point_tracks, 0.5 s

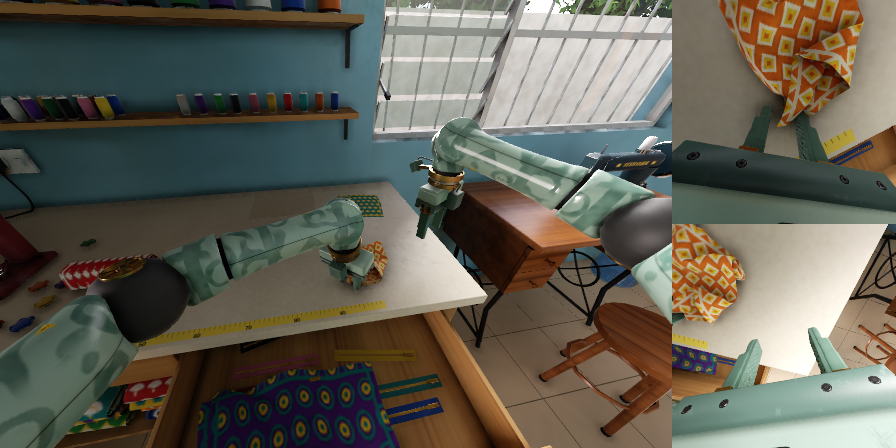R 234 9 562, 0 81 58, 76 -37 53, 60. L 33 139 551, 12 70 71, 83 32 -45, 32. Base. Head -10 35. Camera 586, 0 -82 -57
0: (441.6, 182.7, 0.492)
1: (419.2, 233.0, 0.540)
2: (436.6, 220.8, 0.583)
10: (344.4, 249.9, 0.466)
11: (357.9, 284.4, 0.539)
12: (339.7, 275.2, 0.563)
base: (0.000, 0.000, 0.000)
head: (-0.174, 0.612)

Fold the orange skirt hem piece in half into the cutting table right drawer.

0: (441.4, 182.7, 0.492)
1: (419.0, 233.0, 0.541)
2: (436.5, 220.8, 0.583)
10: (344.5, 249.7, 0.466)
11: (355.4, 282.9, 0.542)
12: (342.1, 276.2, 0.559)
head: (-0.176, 0.612)
